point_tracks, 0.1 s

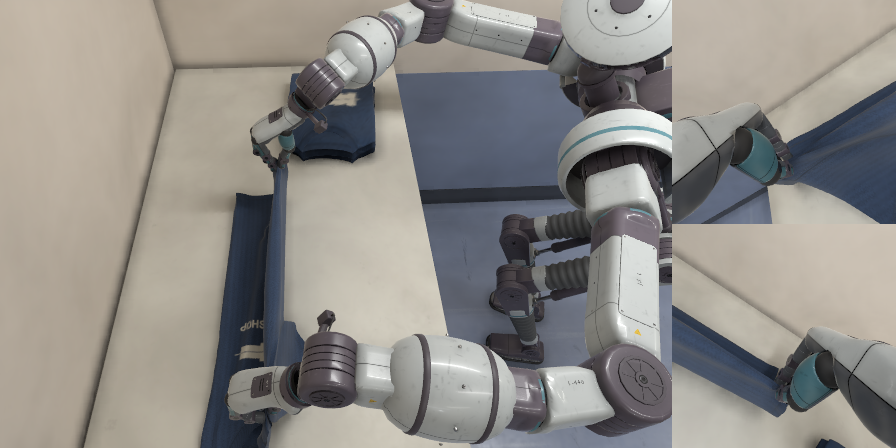R -154 -153 1239, -2 61 79, -100 2 -4, 0, tips 20 44 153, 30 60 154, 7 61 154. L -129 325 876, -2 61 79, 100 -2 4, 0, tips 21 -43 154, 29 -63 155, 6 -63 154. Base. Camera 1049, 0 -61 -79
0: (269.7, 125.5, 1.144)
1: (277.6, 162.0, 1.239)
2: (269.6, 162.2, 1.239)
3: (0.020, 0.044, 0.153)
4: (0.030, 0.060, 0.154)
5: (0.007, 0.061, 0.154)
10: (254.7, 382.4, 0.781)
11: (268.0, 406.0, 0.876)
12: (256.7, 406.5, 0.876)
13: (0.021, -0.043, 0.154)
14: (0.029, -0.063, 0.155)
15: (0.006, -0.063, 0.154)
base: (0.000, 0.000, 0.000)

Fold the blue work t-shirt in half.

0: (259.4, 117.7, 1.126)
1: (267.9, 155.5, 1.221)
2: (259.7, 155.6, 1.220)
3: (0.025, 0.076, 0.140)
4: (0.028, 0.040, 0.145)
5: (0.007, 0.052, 0.148)
10: (238.6, 378.2, 0.762)
11: (253.8, 403.1, 0.857)
12: (242.2, 403.5, 0.856)
13: (0.026, -0.080, 0.139)
14: (0.029, -0.040, 0.145)
15: (0.007, -0.054, 0.149)
